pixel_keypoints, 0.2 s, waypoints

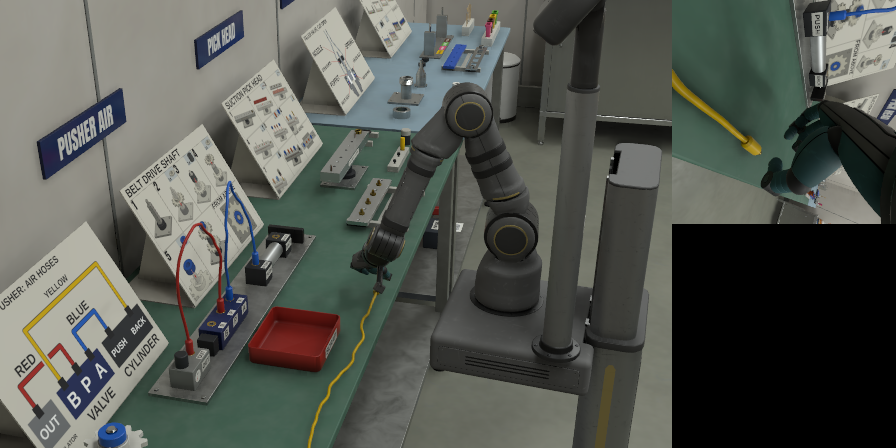R 89 114 2056, 43 46 78, -81 -19 56, 17, tips 14 19 91, 14 60 92, 5 37 62. Camera 1058, -2 -90 -44

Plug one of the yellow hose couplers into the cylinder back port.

R517544502545581503534577501t500499500i500500500m500500499
